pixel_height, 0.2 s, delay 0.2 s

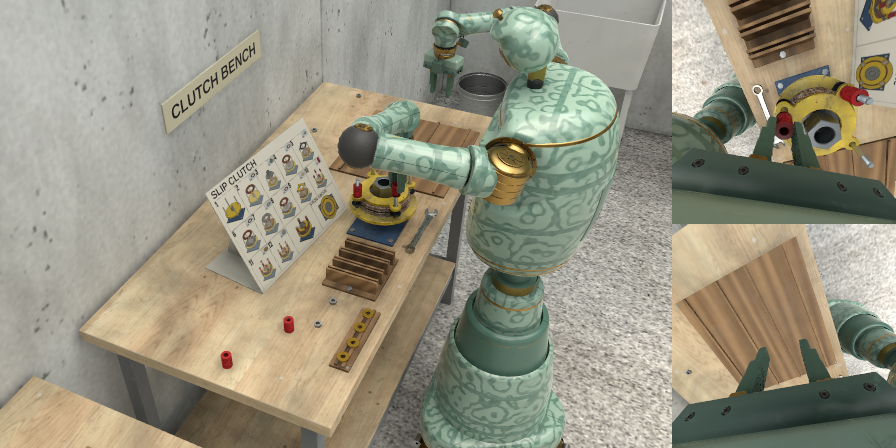R 317 1057 1946, 0 100 0, 81 0 -58, 43. L 155 1101 1513, 0 100 0, -58 0 82, 22. Base. Camera 1273, 0 63 78, 100 1 0

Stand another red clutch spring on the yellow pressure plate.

R440090216 L395195137501500500512 B500500500
